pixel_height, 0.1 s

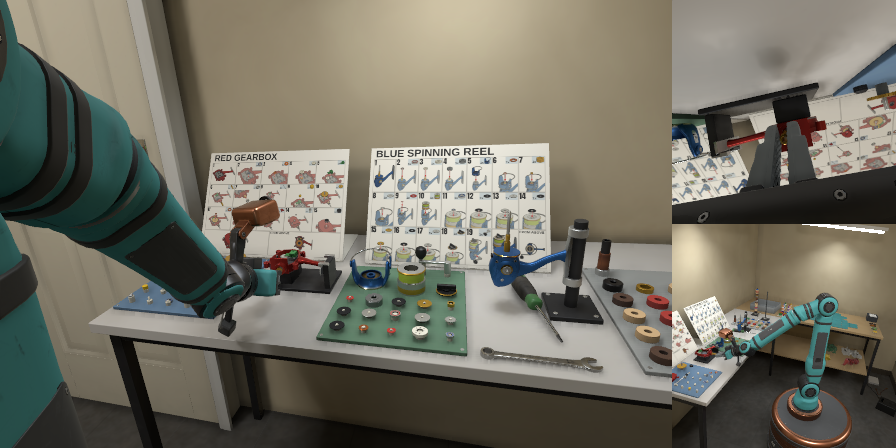R -166 383 769, 25 43 87, -96 0 27, 8. Base. Camera 430, -2 33 94, 100 7 0

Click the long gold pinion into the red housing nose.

R271277047500500500492
